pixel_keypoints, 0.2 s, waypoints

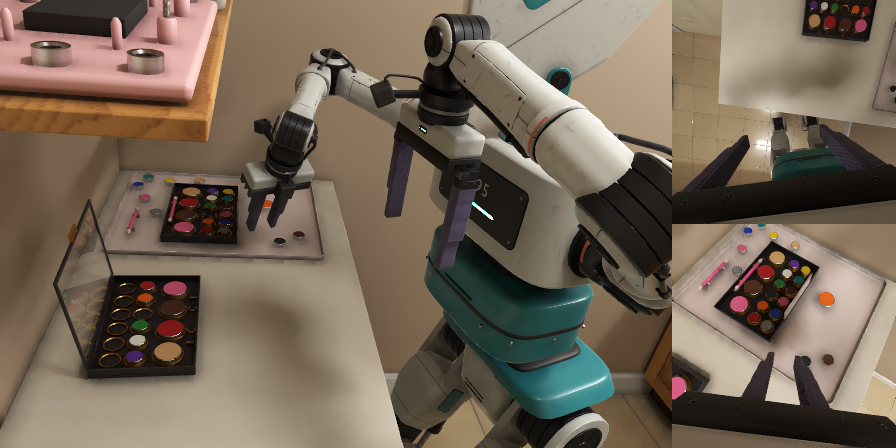R -155 -5 1216, -31 61 73, 85 -16 50, 36. L 113 11 808, -11 87 49, -40 -49 78, 128. Base. Camera 683, 11 -87 -49

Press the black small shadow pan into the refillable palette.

R445436515422493520447490514 L597391501 B500500500
